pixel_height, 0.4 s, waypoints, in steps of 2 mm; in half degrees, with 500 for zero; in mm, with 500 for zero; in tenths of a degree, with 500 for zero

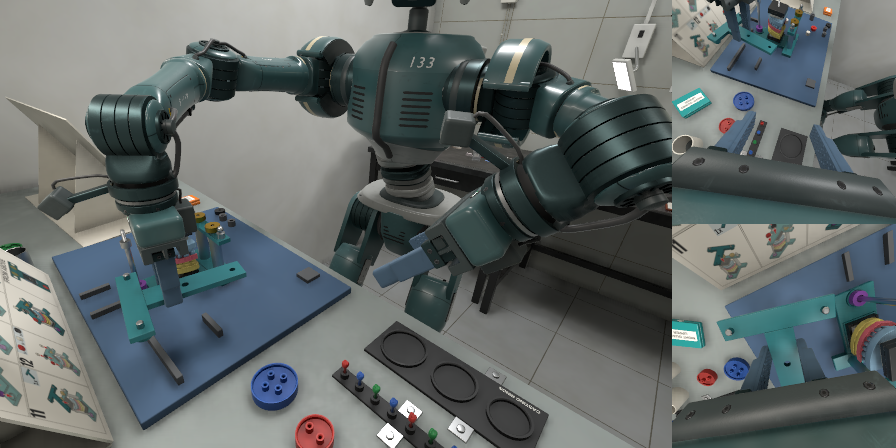R -213 286 362, -1 100 0, -58 0 81, 35. L 85 207 324, -57 71 42, 60 0 80, 76. Base. Camera 1249, 1 46 89, 100 -3 0

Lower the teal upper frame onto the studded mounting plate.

R164229511499600499465 L404257521 B500500500
